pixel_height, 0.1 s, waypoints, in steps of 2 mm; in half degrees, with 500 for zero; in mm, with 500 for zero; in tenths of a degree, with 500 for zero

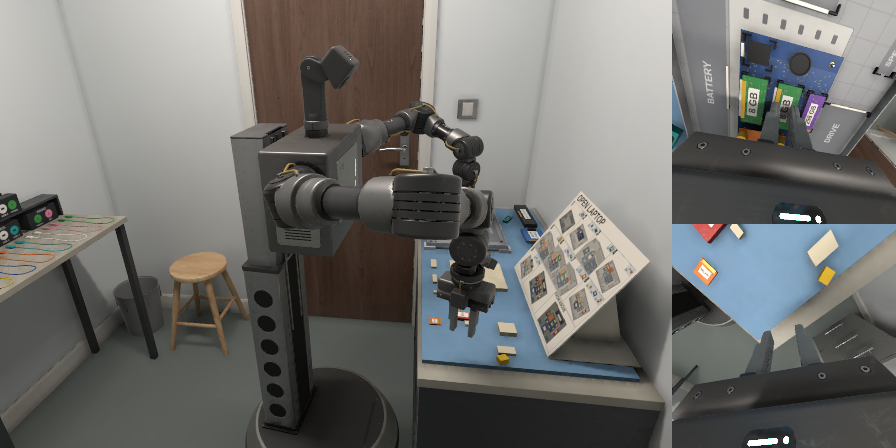R 258 604 776, 1 100 0, 80 -1 -60, 31. L 449 659 1471, 1 100 1, -99 1 17, 13. Base. Camera 1509, -2 40 92, 100 4 0

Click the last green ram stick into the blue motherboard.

R463327452500501500500 L461223421500500501500 B500500500
